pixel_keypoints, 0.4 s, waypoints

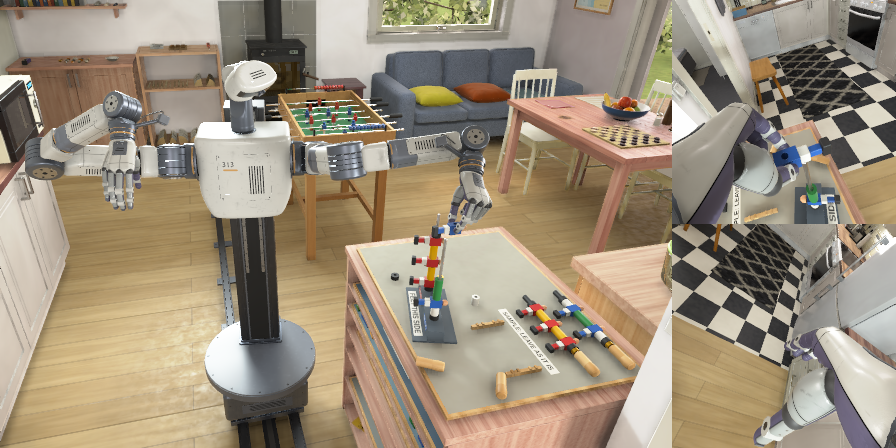R -521 -76 1285, -2 87 49, 12 49 -86, 96, tips 15 -12 123, 21 106 124, 4 106 125, -13 107 122, -28 104 102. L 289 5 1218, -39 88 26, -31 -39 87, 5, tips 15 -33 124, 16 -60 125, 7 -45 63, -10 -43 56, -22 -42 51. Base. Camera 932, 2 -87 -49

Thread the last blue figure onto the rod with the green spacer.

R289389500 L634438498610503495613507500t504473489i505526488m500500500r500500500l500500500 B500500500
